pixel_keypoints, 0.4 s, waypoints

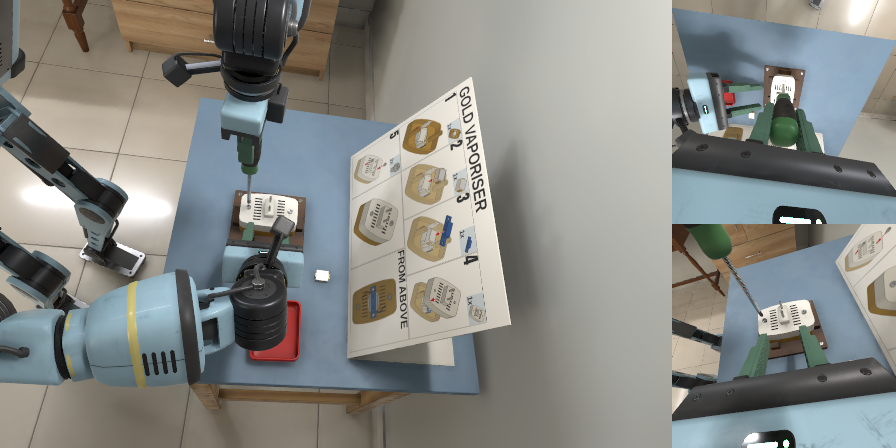R -114 13 733, -9 -46 88, 98 10 16, 42. L -125 -113 637, -19 46 87, 13 -86 49, 29. Camera 758, 18 -46 -87

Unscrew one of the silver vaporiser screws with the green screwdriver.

R426572501 L417288502420377489408382515
